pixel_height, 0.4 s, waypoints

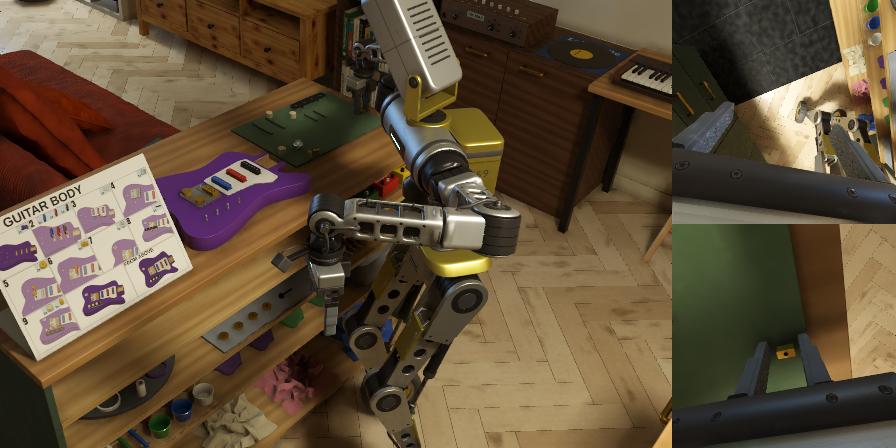R 134 1166 2253, 0 100 0, 69 0 73, 33. L 16 953 1046, 0 100 0, -23 0 97, 110. Base. Camera 1189, 3 59 81, 100 -4 0

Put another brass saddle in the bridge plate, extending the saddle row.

R361108024500500500467 L321306236 B500500500
